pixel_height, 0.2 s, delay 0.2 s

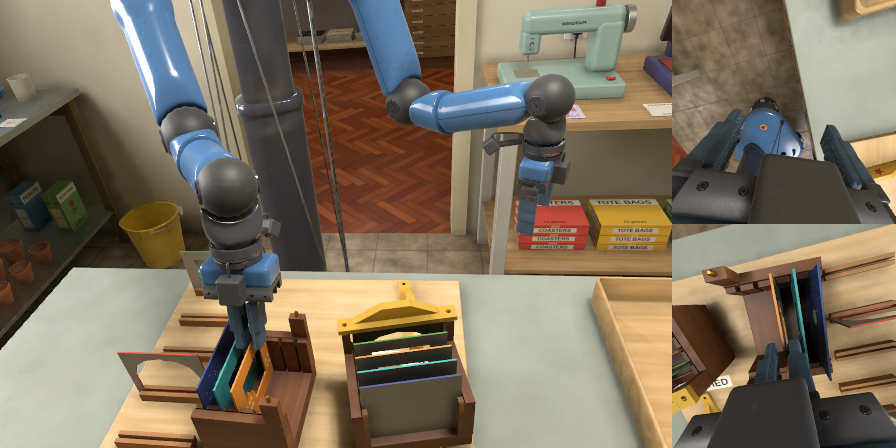R -177 520 494, -4 98 -21, -98 0 17, 14. L 313 554 785, 0 100 0, -56 0 -83, 94. Base. Camera 675, -6 57 82, 99 11 0

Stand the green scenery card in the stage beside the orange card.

R243315181496478499500 L533212122
